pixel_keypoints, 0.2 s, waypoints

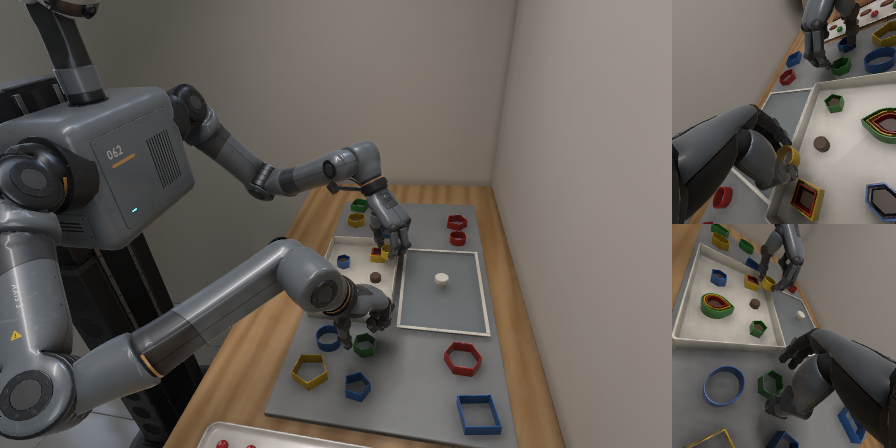R 50 198 702, 8 85 52, 77 -39 51, 57, tips 17 10 124, 27 83 125, 6 84 124, -13 40 66. L 123 58 893, 9 84 53, -60 -38 71, 26, tips 16 -23 124, 25 -66 125, 6 -66 124, -13 -42 57. Base. Camera 606, -9 -85 -53

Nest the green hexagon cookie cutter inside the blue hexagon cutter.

R523583505510676502541640507t500500500i500500500m500500500r500500499 L540483477538545473546555483t502488498i499507498m500504499r500501500 B500500500
